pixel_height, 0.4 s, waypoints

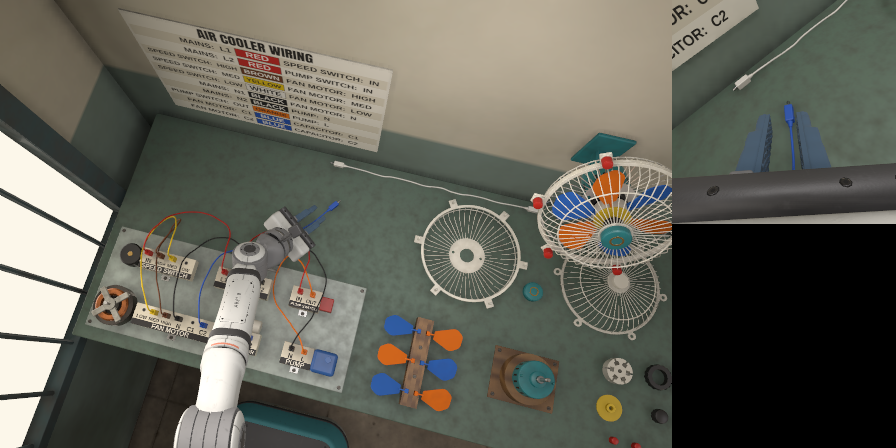R -47 1169 346, 58 54 61, 62 20 -76, 22. Base. Camera 1255, 0 96 27, 100 0 0

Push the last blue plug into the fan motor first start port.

R319215043486488484500 B500500500
